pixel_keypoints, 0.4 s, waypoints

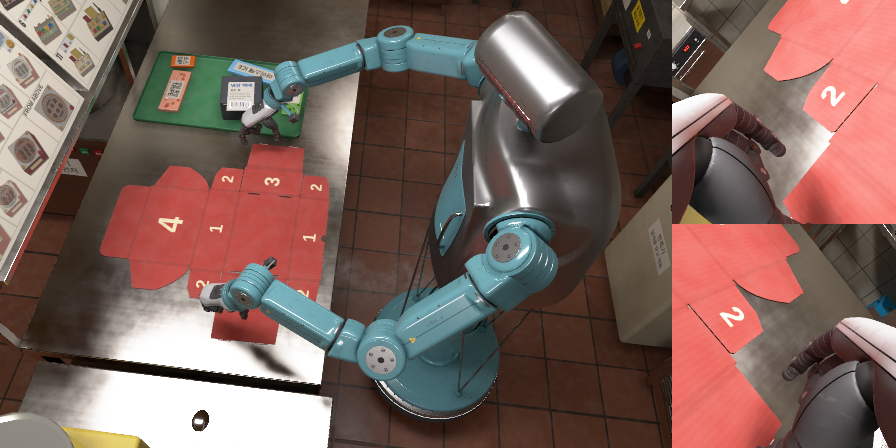R -209 -234 1566, 5 53 84, -99 10 -1, 49, tips 15 3 125, 15 90 125, 6 44 75. L -251 198 1283, 4 56 83, 97 19 -18, 48, tips 15 -4 124, 15 -91 125, 6 -44 74. Base. Camera 2115, 4 -54 -84

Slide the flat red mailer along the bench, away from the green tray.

R416330504438373503410378503t500500500i500500500m500499499 L377593504t500500500i500500500m500501500 B500500500
